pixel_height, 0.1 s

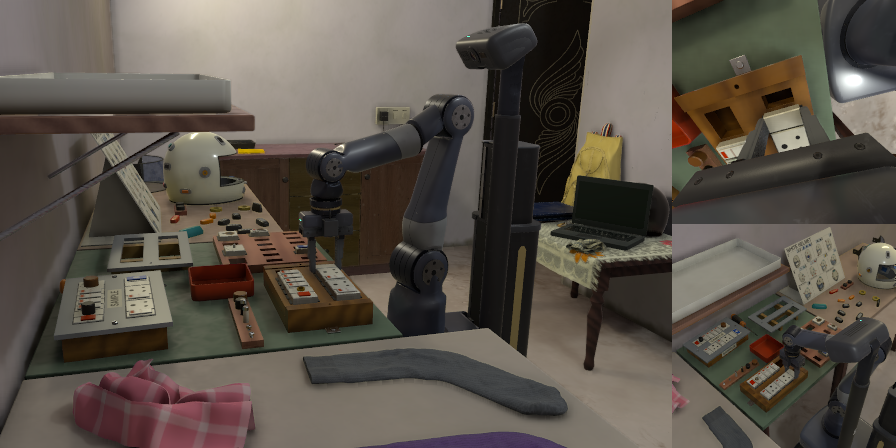R -17 424 1298, 0 100 -1, 96 0 27, 47. Base. Camera 462, 0 25 97, 100 -1 0

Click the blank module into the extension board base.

R324272019501500500490
